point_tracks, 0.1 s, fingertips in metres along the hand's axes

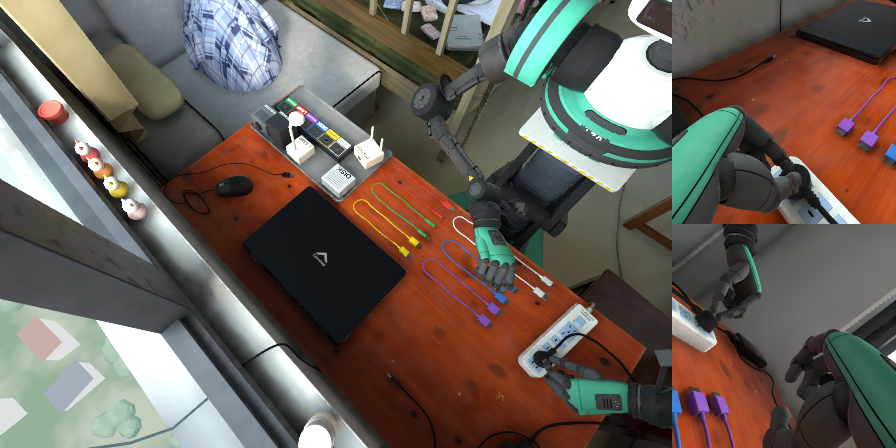R 353 146 783, -15 91 39, 18 41 -89, 14, tips 17 26 106, 17 68 108, 6 44 74, -10 40 66, -22 39 60. L 471 304 737, -13 -14 98, 96 -26 9, 0, tips 18 -39 124, 16 -55 125, 6 -44 74, -10 -40 66, -22 -39 59. Base. Camera 878, -3 -41 -91
0: (505.3, 239.7, 0.737)
1: (483.1, 281.6, 0.798)
2: (491.7, 290.2, 0.768)
3 thumb: (0.017, 0.026, 0.106)
4 index: (0.017, 0.068, 0.108)
5 middle: (0.006, 0.044, 0.074)
6 ring: (-0.010, 0.040, 0.066)
7 little: (-0.022, 0.039, 0.060)
10: (600.6, 397.9, 0.619)
11: (554.9, 360.8, 0.738)
12: (546.7, 363.5, 0.736)
13 thumb: (0.018, -0.039, 0.124)
14 index: (0.016, -0.055, 0.125)
15 middle: (0.006, -0.044, 0.074)
16 ring: (-0.010, -0.040, 0.066)
17 little: (-0.022, -0.039, 0.059)
base: (0.000, 0.000, 0.000)

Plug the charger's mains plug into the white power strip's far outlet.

0: (505.0, 240.5, 0.737)
1: (482.7, 282.2, 0.799)
2: (491.4, 290.9, 0.768)
5 middle: (0.006, 0.044, 0.075)
7 little: (-0.021, 0.039, 0.060)
10: (594.1, 396.1, 0.633)
11: (551.3, 359.6, 0.752)
12: (542.2, 362.6, 0.750)
13 thumb: (0.011, -0.032, 0.125)
14 index: (0.016, -0.056, 0.126)
17 little: (-0.021, -0.039, 0.059)
